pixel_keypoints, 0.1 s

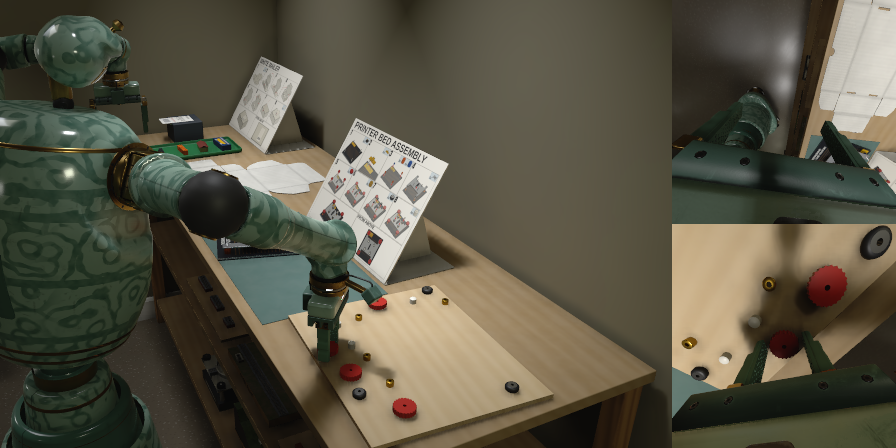R -14 224 1199, -1 91 42, -26 40 -88, 49. L -565 -249 1720, -1 91 41, 94 -13 31, 110. Base. Camera 720, 1 -91 -41

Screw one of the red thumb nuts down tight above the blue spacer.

R492595500 L281290500 B500500500
